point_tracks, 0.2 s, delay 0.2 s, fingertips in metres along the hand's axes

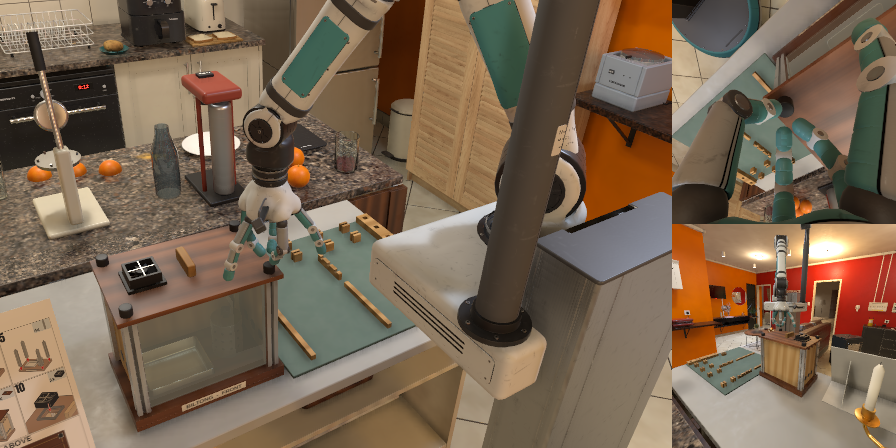R -120 52 1106, -6 85 53, -51 -48 71, 18, tips 0 -17 145, 90 -29 144, 9 15 146, -10 14 145, -90 -29 145. Base. Camera 935, 5 -85 -53
0: (269.0, 193.7, 1.042)
1: (273.3, 257.3, 1.092)
2: (264.1, 246.3, 1.119)
3 thumb: (0.000, -0.017, 0.145)
4 index: (0.090, -0.029, 0.144)
5 middle: (0.009, 0.015, 0.146)
6 ring: (-0.010, 0.014, 0.145)
7 little: (-0.090, -0.029, 0.145)
base: (0.000, 0.000, 0.000)

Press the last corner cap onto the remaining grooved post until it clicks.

0: (282.9, 188.9, 0.985)
1: (291.5, 261.3, 1.023)
2: (272.6, 239.9, 1.074)
3 thumb: (0.000, -0.035, 0.146)
4 index: (0.109, -0.036, 0.133)
5 middle: (0.021, 0.029, 0.146)
6 ring: (-0.021, 0.029, 0.146)
7 little: (-0.107, -0.035, 0.134)
